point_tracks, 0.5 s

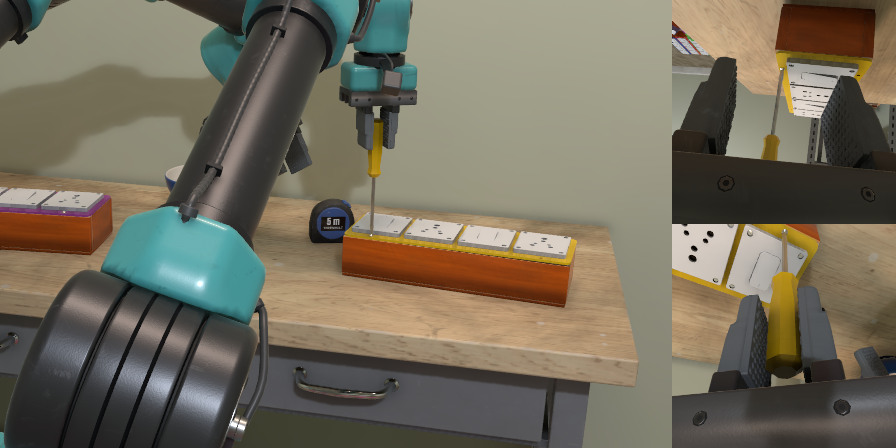R 56 -119 1344, -3 95 31, -95 7 -29, 20. L -73 -86 1428, 40 91 -3, 53 -21 83, 57. Camera 506, 3 -95 -31
0: (378.7, 50.3, 1.307)
1: (388.8, 136.7, 1.350)
2: (361.4, 137.8, 1.338)
10: (252.8, 90.6, 1.431)
11: (299.8, 160.7, 1.459)
12: (270.3, 168.8, 1.396)

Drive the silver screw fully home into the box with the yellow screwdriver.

0: (377.6, 52.6, 1.307)
1: (380.1, 140.5, 1.339)
2: (367.7, 138.4, 1.349)
10: (252.8, 90.6, 1.431)
11: (299.7, 160.7, 1.459)
12: (270.2, 168.8, 1.396)
